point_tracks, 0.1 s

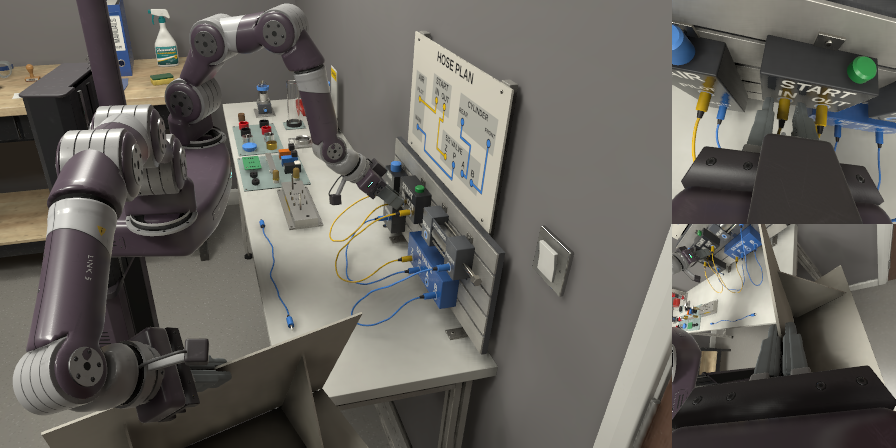R -155 192 730, 47 22 85, 38 82 -42, 7. L 144 -61 1395, 71 50 49, 24 49 -84, 26. Base. Camera 847, 0 -86 -51
0: (143.6, 373.0, 0.627)
1: (211.6, 362.5, 0.736)
2: (217.7, 382.1, 0.724)
10: (359.8, 171.8, 1.335)
11: (396.6, 202.7, 1.375)
12: (390.6, 194.1, 1.414)
base: (0.000, 0.000, 0.000)

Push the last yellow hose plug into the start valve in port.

0: (143.7, 372.9, 0.627)
1: (212.5, 364.4, 0.734)
2: (217.1, 379.2, 0.725)
10: (354.5, 167.9, 1.327)
11: (391.8, 199.0, 1.366)
12: (385.9, 190.4, 1.405)
